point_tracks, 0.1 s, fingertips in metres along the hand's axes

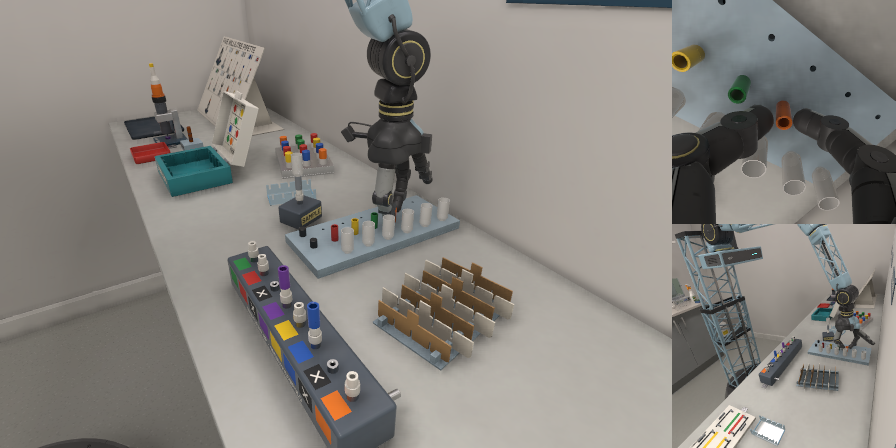R 112 -36 818, 5 85 53, 46 -48 74, 16, tips 0 -21 175, 30 125 157, 0 18 178, -30 122 159. Base. Camera 434, -2 -87 -50
0: (394.0, 146.8, 0.755)
1: (388.9, 209.0, 0.805)
2: (395.6, 200.7, 0.832)
3 thumb: (0.000, -0.021, 0.175)
4 index: (0.030, 0.125, 0.157)
5 middle: (0.000, 0.018, 0.178)
6 ring: (-0.030, 0.122, 0.159)
base: (0.000, 0.000, 0.000)

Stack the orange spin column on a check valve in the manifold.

0: (394.0, 146.8, 0.755)
1: (389.6, 208.2, 0.807)
2: (395.0, 201.4, 0.829)
3 thumb: (0.000, -0.017, 0.175)
5 middle: (0.000, 0.014, 0.178)
6 ring: (-0.030, 0.125, 0.157)
